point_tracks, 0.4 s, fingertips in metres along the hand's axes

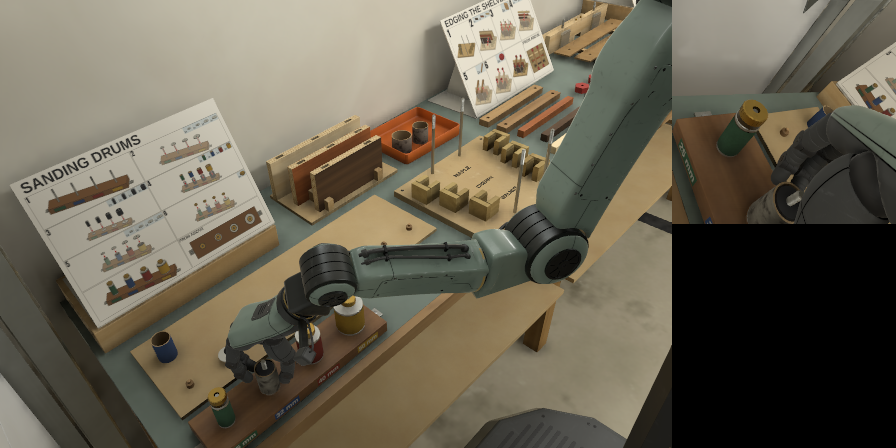R -116 247 900, 8 77 64, -97 -9 24, 42, tips 20 26 149, 31 87 150, 8 87 150, -14 48 80. Base. Camera 815, -9 -77 -63
0: (252.5, 324.3, 0.824)
1: (282.9, 373.9, 0.893)
2: (248.0, 368.1, 0.908)
3 thumb: (0.020, 0.026, 0.149)
4 index: (0.031, 0.087, 0.150)
5 middle: (0.008, 0.087, 0.150)
6 ring: (-0.014, 0.048, 0.080)
base: (0.000, 0.000, 0.000)

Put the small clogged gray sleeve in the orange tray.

0: (252.8, 324.1, 0.823)
1: (281.3, 373.5, 0.893)
2: (249.7, 368.3, 0.906)
3 thumb: (0.020, 0.030, 0.149)
4 index: (0.031, 0.083, 0.150)
5 middle: (0.008, 0.083, 0.150)
6 ring: (-0.013, 0.048, 0.080)
